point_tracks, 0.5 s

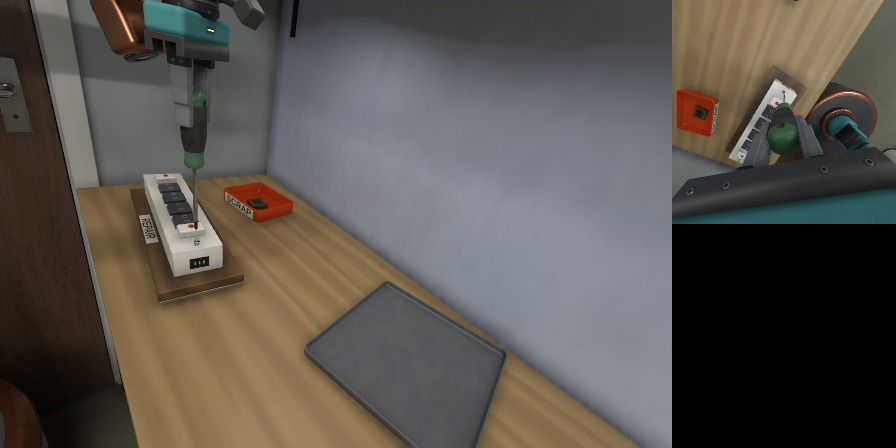R -199 -152 422, -19 87 45, -15 43 -89, 33. Camera 389, 19 -87 -45
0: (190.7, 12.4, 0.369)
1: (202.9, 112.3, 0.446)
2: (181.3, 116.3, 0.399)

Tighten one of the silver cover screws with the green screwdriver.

0: (190.7, 38.4, 0.381)
1: (204.3, 132.3, 0.454)
2: (181.9, 136.2, 0.416)
